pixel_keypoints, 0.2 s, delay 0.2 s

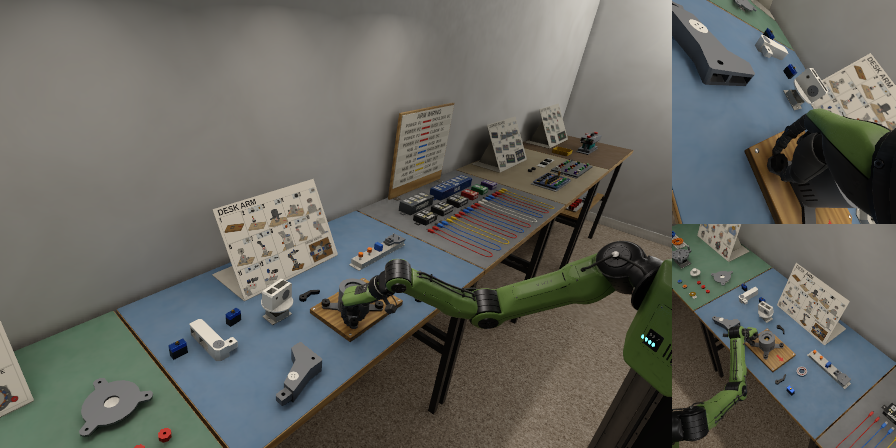R 53 274 1174, 0 77 63, -96 -17 20, 3, tips 3 34 124, 28 60 126, 7 44 69, -10 42 61. Base. Camera 826, 6 -88 -46

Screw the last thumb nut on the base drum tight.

R519599500520642501515640499t512508497i491490496m500500500r500500499 B500500500
